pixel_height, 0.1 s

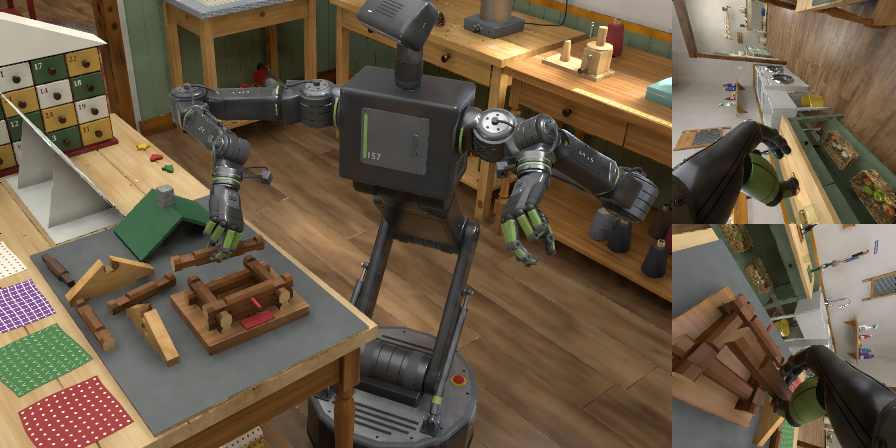R -255 900 1294, -47 85 -25, 47 0 -88, 20, tips 15 29 124, 24 64 126, 6 64 125, -10 43 56, -22 42 51. L 360 739 1061, 42 71 -57, 81 0 59, 35, tips 15 -22 124, 24 -72 126, 6 -72 125, -10 -40 66, -21 -39 59. Base. Camera 1049, 0 54 84, 100 0 0

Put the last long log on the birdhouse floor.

R219254138500492500485t504527490i498485495m500489495r500500500l500500500 L538252310500500500499t500500500m501499500r500500500l500500500 B500500500
